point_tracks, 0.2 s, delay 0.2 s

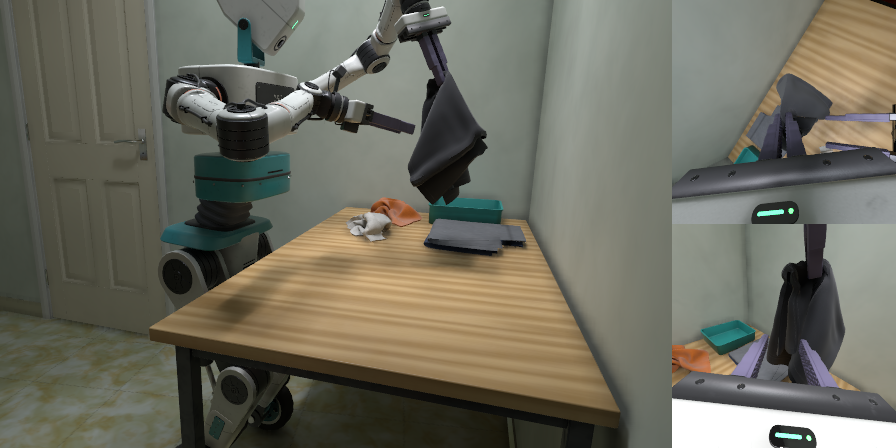R 169 -241 1125, 91 18 36, 32 22 -92, 58. L 263 -356 1093, 37 93 2, -87 35 -36, 8. Base. Camera 1120, 2 -98 -22
0: (359.5, 114.4, 1.081)
1: (395.1, 127.0, 1.160)
2: (409.3, 127.6, 1.089)
10: (424.7, 31.8, 1.091)
11: (438.0, 79.1, 1.088)
12: (446.8, 76.5, 1.098)
base: (0.000, 0.000, 0.000)

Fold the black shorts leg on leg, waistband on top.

0: (369.7, 114.0, 1.078)
1: (404.0, 128.2, 1.158)
2: (418.8, 128.7, 1.090)
10: (424.5, 31.5, 1.091)
11: (438.3, 78.6, 1.088)
12: (446.3, 76.2, 1.097)
